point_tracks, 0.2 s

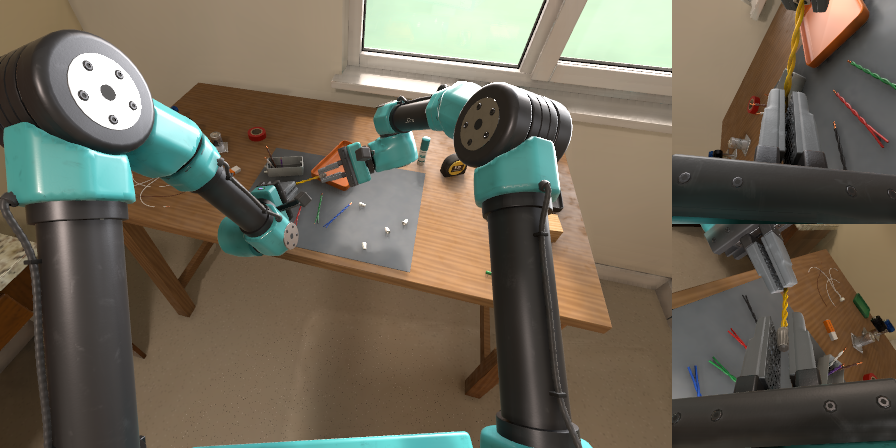R -28 -119 823, -95 32 3, -32 -93 -18, 11. L -116 -85 817, 35 -57 75, 28 82 49, 4. Camera 696, 0 -66 -75
0: (370.4, 157.6, 0.819)
1: (325.5, 179.9, 0.826)
2: (321.3, 167.7, 0.820)
10: (261.2, 215.0, 0.728)
11: (288.4, 192.0, 0.823)
12: (284.9, 183.2, 0.811)

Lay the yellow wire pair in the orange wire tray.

0: (370.1, 157.9, 0.819)
1: (324.3, 177.6, 0.820)
2: (321.9, 170.4, 0.825)
10: (263.4, 218.2, 0.733)
11: (288.7, 191.1, 0.824)
12: (285.7, 184.0, 0.812)
